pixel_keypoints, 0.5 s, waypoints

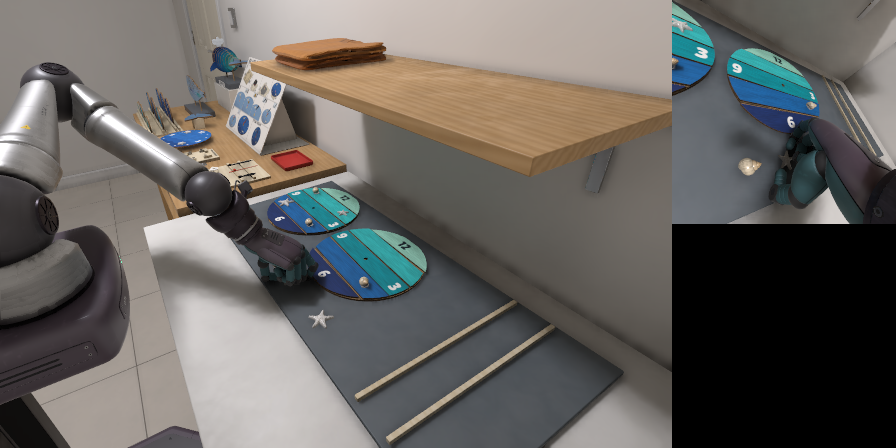R -93 117 762, 5 85 52, 100 0 -9, 19, tips 17 23 106, 17 71 107, 7 44 74, -10 40 66, -22 39 59. Base. Camera 492, -4 -86 -52

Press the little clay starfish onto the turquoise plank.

R445513504444588503460588504t500504501i500494501m500500499r500500500l500500500
